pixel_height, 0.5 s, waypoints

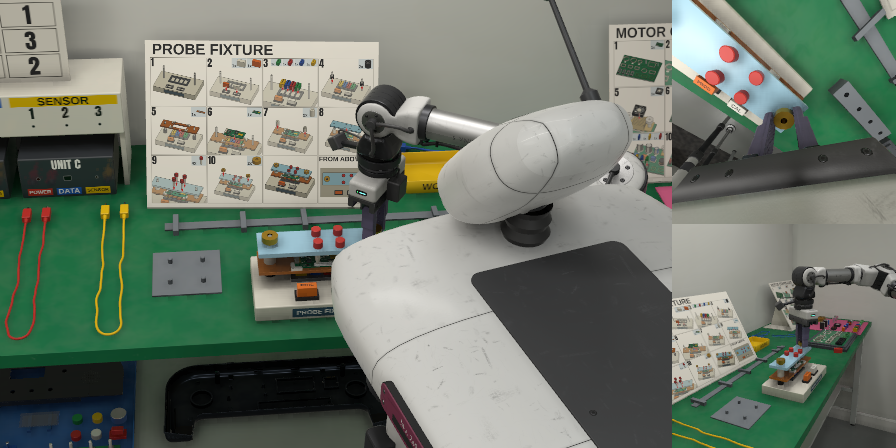R 96 1092 1463, 0 100 1, 47 -1 88, 26. Camera 1205, 2 60 80, 100 -3 0

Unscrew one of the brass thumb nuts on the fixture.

R373228112501408499497
